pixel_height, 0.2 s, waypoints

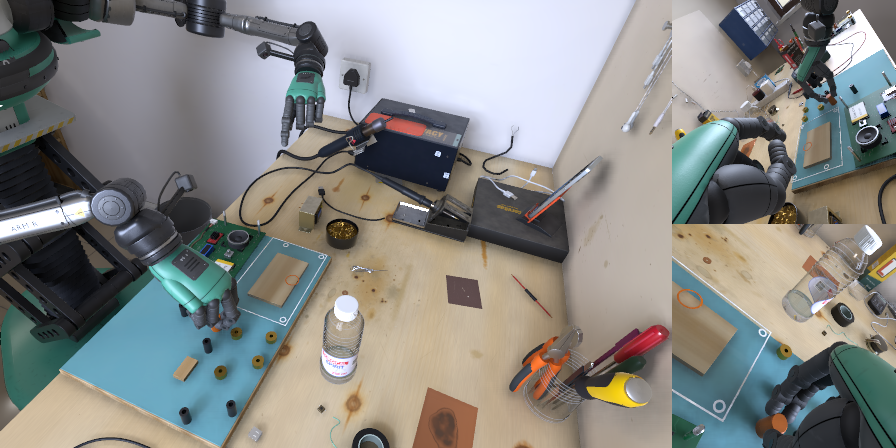R -150 513 377, 0 100 -1, 93 0 -36, 10, tips 15 32 124, 24 56 125, 6 58 125, -10 40 60, -21 40 54. L -54 389 733, -1 93 -36, 5 36 93, 0, tips 32 -78 95, 29 -110 121, 6 -41 64, -10 -37 59, -22 -37 54. Base. Camera 558, 5 64 77, 100 -7 0

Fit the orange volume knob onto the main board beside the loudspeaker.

R213308060500500500490t501511497i499494498m500495498r500501498l500500500 L295138168t501501500i500500500m500500500r500500500l500500501 B501500500
